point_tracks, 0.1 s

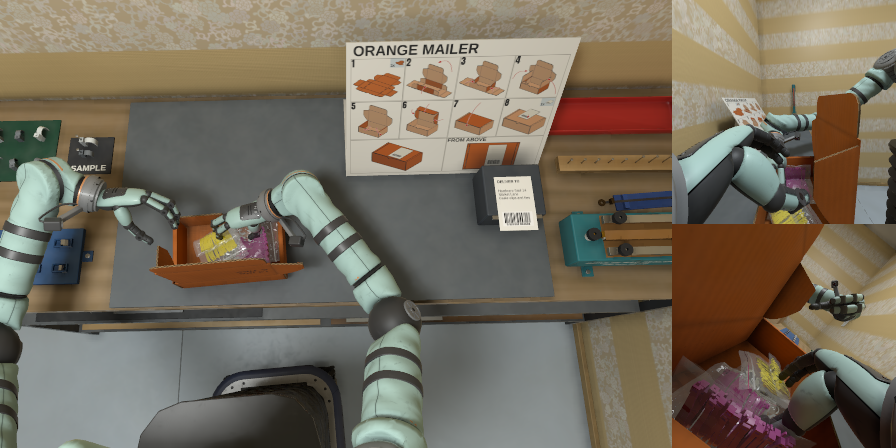R -209 22 1004, -32 42 85, -94 -5 -33, 50, tips 15 7 103, 18 70 106, 3 70 105. L -317 13 871, 53 73 44, -84 51 18, 44, tips 13 -11 104, 18 -68 105, 3 -68 105. Base. Camera 1808, 0 -28 -96
0: (243.7, 208.3, 0.902)
1: (251.5, 234.5, 1.016)
2: (217.5, 233.0, 0.993)
3: (0.015, 0.007, 0.103)
4: (0.018, 0.070, 0.106)
5: (0.003, 0.070, 0.105)
10: (110.9, 179.1, 0.818)
11: (145.7, 238.9, 0.877)
12: (173.6, 220.9, 0.865)
13: (0.013, -0.011, 0.104)
14: (0.018, -0.068, 0.105)
15: (0.003, -0.068, 0.105)
base: (0.000, 0.000, 0.000)

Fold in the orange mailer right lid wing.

0: (251.2, 197.9, 0.857)
1: (258.4, 226.9, 0.971)
2: (221.0, 224.5, 0.946)
3: (0.016, 0.004, 0.103)
10: (117.5, 179.8, 0.817)
11: (151.6, 237.6, 0.884)
12: (180.7, 219.9, 0.871)
13: (0.013, -0.009, 0.104)
14: (0.018, -0.069, 0.105)
15: (0.003, -0.069, 0.105)
